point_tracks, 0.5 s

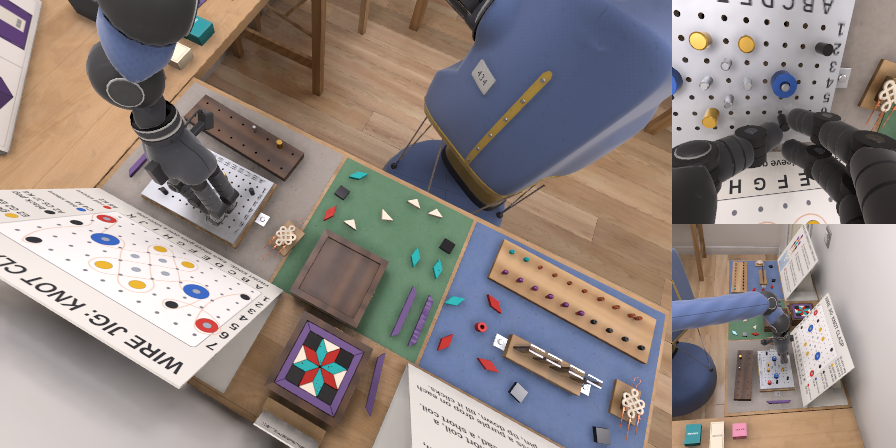R -225 -29 608, 5 54 84, 88 37 -29, 0, tips 0 -13 176, 15 12 178, -15 9 177. Base. Camera 634, 6 -34 -94
0: (181.1, 160.8, 0.507)
1: (205.7, 205.1, 0.611)
2: (214.5, 209.1, 0.605)
3: (0.000, -0.013, 0.176)
4: (0.015, 0.012, 0.178)
5: (-0.015, 0.009, 0.177)
base: (0.000, 0.000, 0.000)

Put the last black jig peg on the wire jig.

0: (182.3, 161.4, 0.511)
1: (206.5, 205.5, 0.614)
2: (215.1, 209.4, 0.608)
3: (0.000, -0.010, 0.175)
4: (0.015, 0.008, 0.177)
5: (-0.015, 0.008, 0.177)
